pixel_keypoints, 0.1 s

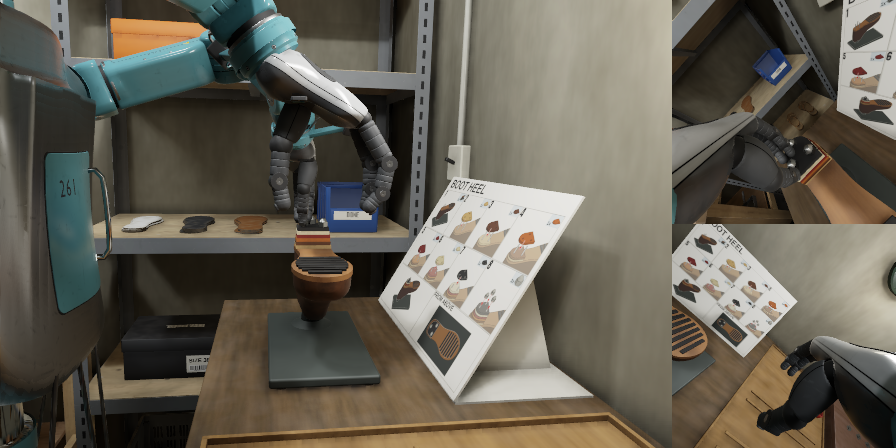R -10 -25 485, -2 99 15, 99 0 14, 69, tips 15 5 124, 21 89 126, 4 89 125. L -56 -14 823, -2 99 15, 5 15 -99, 16, tips 15 -31 125, 24 -63 126, 7 -63 126. Base. Camera 314, 2 -99 -15

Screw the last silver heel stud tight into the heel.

R492272500t501500500i500500500m500499500 L467381500467490506465488493t500495500i500506500m500506500
